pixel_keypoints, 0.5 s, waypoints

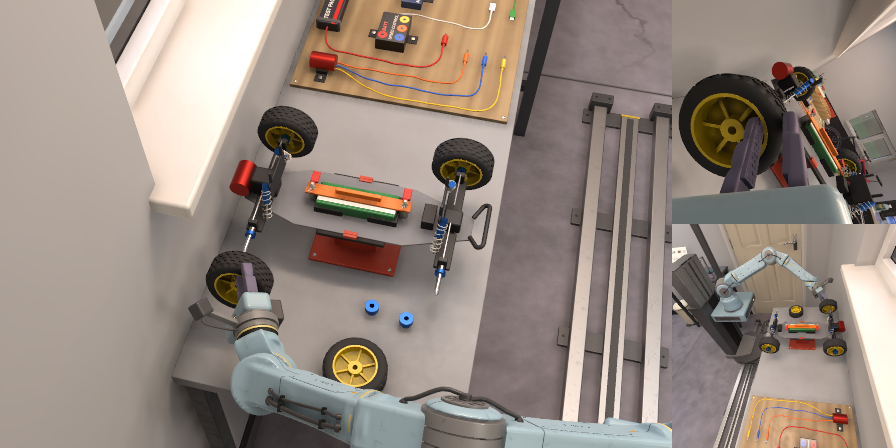R -142 77 1309, -21 -78 59, 36 -62 -69, 21. Base. Camera 1301, -2 -55 -83

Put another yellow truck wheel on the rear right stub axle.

R414670512401570498404557499 B500500500
